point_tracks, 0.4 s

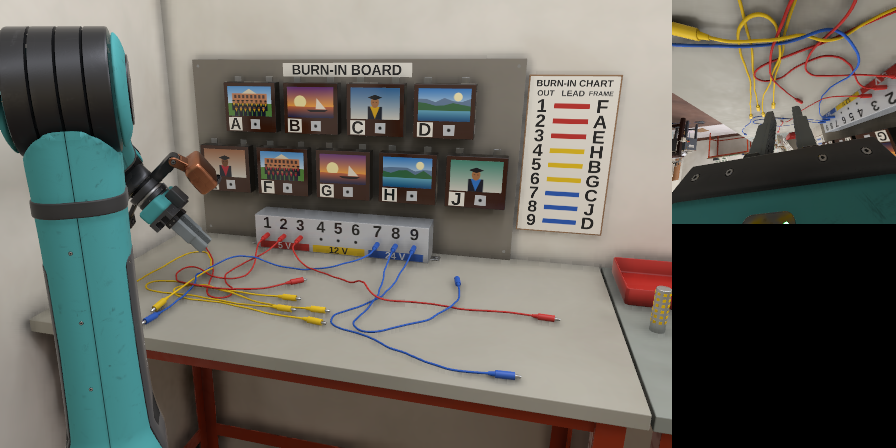R -264 36 1125, 70 69 20, 2 -30 95, 24. Camera 1277, -1 -95 -30
0: (154.5, 198.7, 1.100)
1: (198.3, 244.8, 1.104)
2: (203.7, 237.4, 1.146)

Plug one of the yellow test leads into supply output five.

0: (147.7, 196.0, 1.054)
1: (197.3, 239.1, 1.095)
2: (191.9, 232.8, 1.133)
